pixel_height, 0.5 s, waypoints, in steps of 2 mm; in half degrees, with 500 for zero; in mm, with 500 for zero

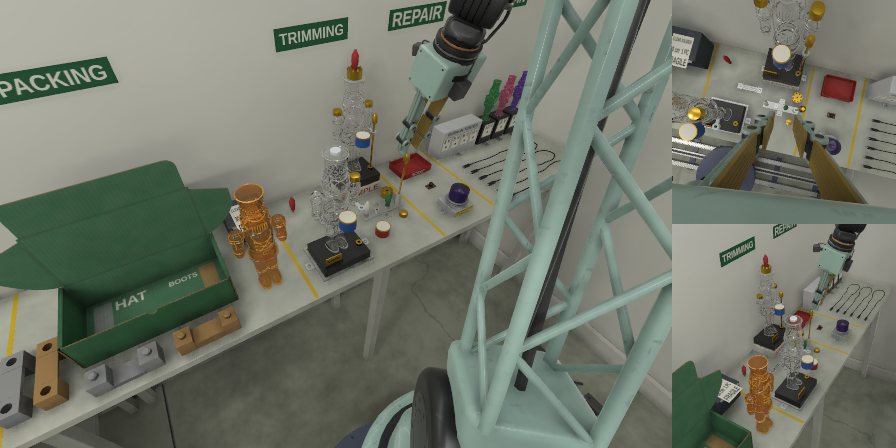R 188 454 731, -17 96 21, 82 2 58, 38. Camera 1486, 0 72 70, 100 0 0

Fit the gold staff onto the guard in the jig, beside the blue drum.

R413140503504499500500
